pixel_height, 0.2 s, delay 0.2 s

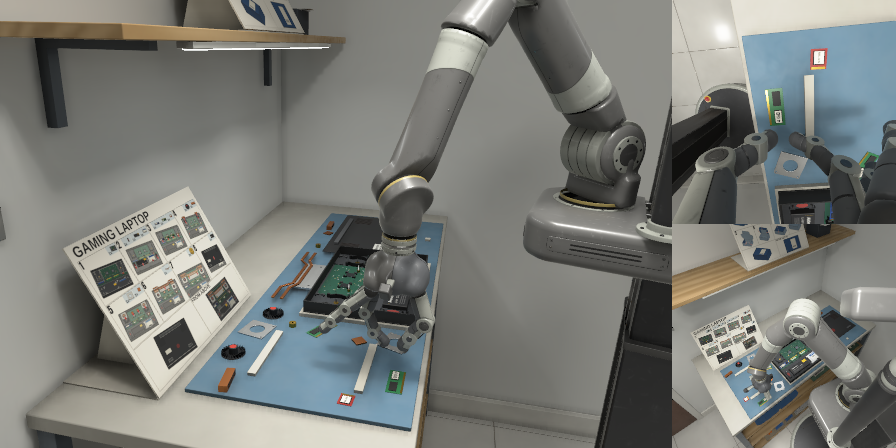R 116 510 869, 0 100 2, -93 0 36, 14, tips 0 -20 175, 30 124 158, 0 17 177, -30 121 161. Base. Camera 593, 1 32 95, 100 -2 0

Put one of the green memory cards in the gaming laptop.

R396354063498484501501t500499501i500501499m500501501r500504496 B500500500
